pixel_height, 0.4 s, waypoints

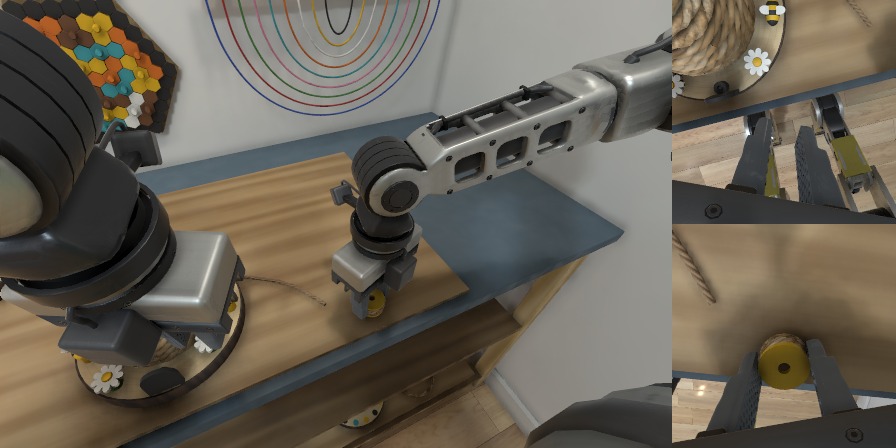R 50 379 251, 0 100 0, 72 0 70, 36. L -120 252 132, 1 99 17, 100 0 -5, 20. Base. Head -24 43. Camera 415, 0 68 73, 100 0 0

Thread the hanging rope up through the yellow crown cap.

R419275071500500500492 L263293121490438498500 B500500500 E500500
